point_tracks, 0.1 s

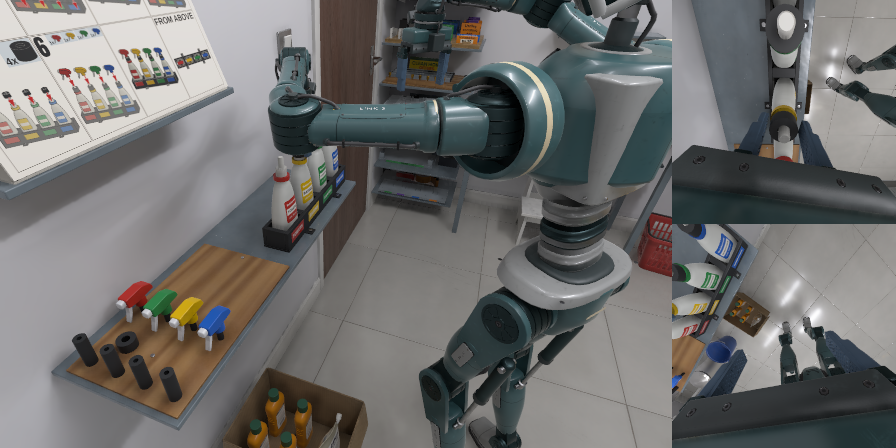R 208 -347 964, -1 83 56, 88 -27 40, 110. L -93 -189 998, -1 83 55, 84 31 -46, 43. Base. Camera 611, 1 -83 -56
0: (426.9, 27.0, 0.897)
1: (398.5, 84.6, 0.938)
2: (440.4, 78.1, 0.991)
10: (296.0, 100.6, 0.932)
11: (308.3, 151.1, 0.983)
12: (288.5, 145.6, 1.012)
base: (0.000, 0.000, 0.000)

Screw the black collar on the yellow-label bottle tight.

0: (426.8, 27.0, 0.897)
1: (398.4, 84.5, 0.939)
2: (440.4, 78.1, 0.991)
10: (296.2, 100.7, 0.931)
11: (310.6, 149.0, 0.995)
12: (286.0, 147.7, 1.000)
